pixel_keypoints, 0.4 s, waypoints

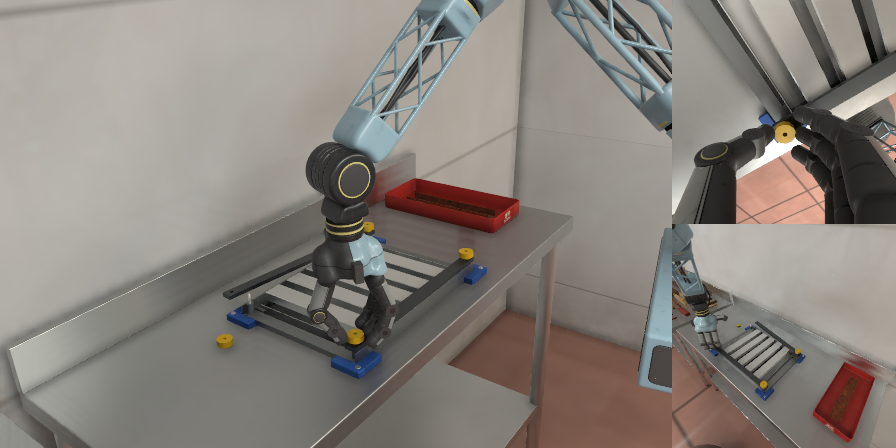R 30 176 1090, 8 91 41, 96 -18 21, 26, tips 0 -24 176, 30 21 178, 0 25 178, -30 22 178. Camera 665, -5 -92 -40

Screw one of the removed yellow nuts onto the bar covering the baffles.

R511561501508657504525654497t500513496i500493498m500492498r500494499
